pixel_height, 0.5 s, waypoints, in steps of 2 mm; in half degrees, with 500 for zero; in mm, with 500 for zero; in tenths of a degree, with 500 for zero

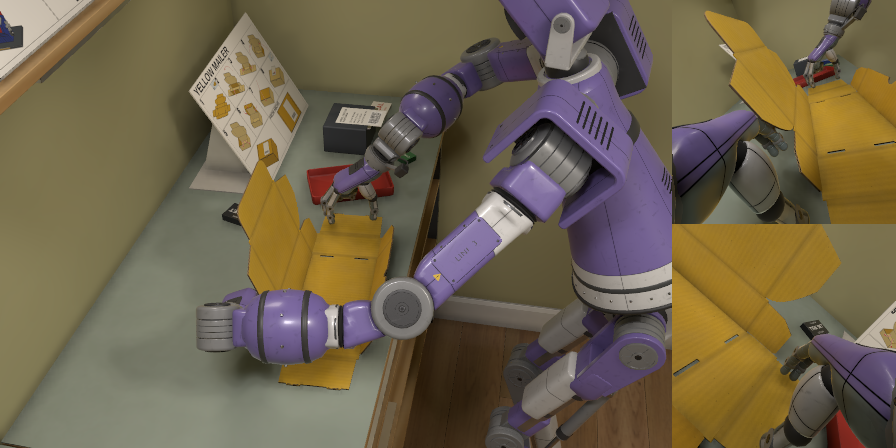R -7 1072 1410, 0 100 0, -100 0 0, 74, tips 15 2 124, 23 91 125, 6 92 126, -10 40 66. L -175 1053 1051, 24 94 24, 16 21 -97, 75, tips 15 -2 124, 23 -92 125, 6 -92 125, -10 -40 66. Base. Camera 1921, -2 61 79, 100 4 0

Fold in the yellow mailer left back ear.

R354185471496498497469t500516500i500481500m500483500r500500500 L262329434t500500500i500499500m500500500r500500500 B500500500
